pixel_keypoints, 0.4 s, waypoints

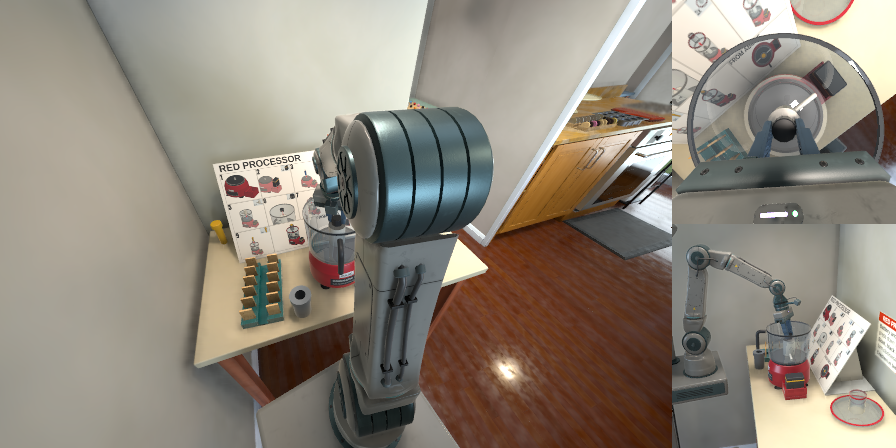R 3 -17 696, 7 57 82, 96 18 -20, 32. Base. Camera 684, 0 -75 -66

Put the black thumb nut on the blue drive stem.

R497451502490488503510494499 B500500500
